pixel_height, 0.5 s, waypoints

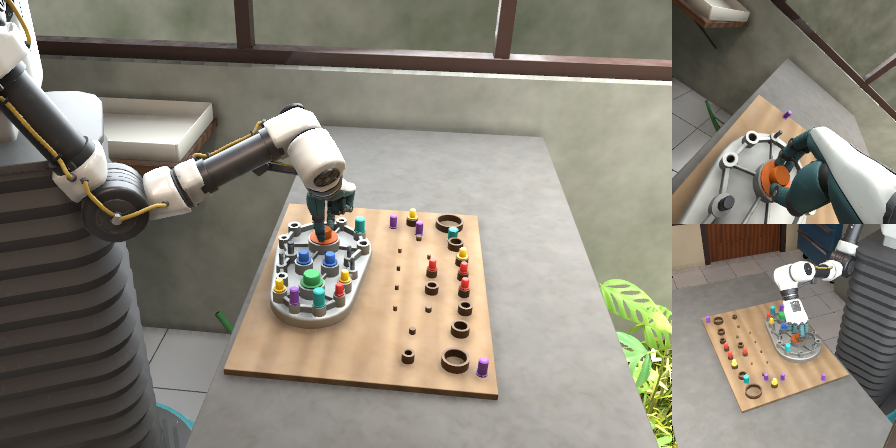R -20 615 1038, 2 100 4, 18 -4 98, 20, tips 15 28 124, 24 63 125, 6 64 125, -10 42 56, -22 42 51. Base. Camera 687, 0 50 86, 100 0 0

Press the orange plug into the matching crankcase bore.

R323227075501500501485t500509498i499496499m500496498r500501500l501499501 B500500500
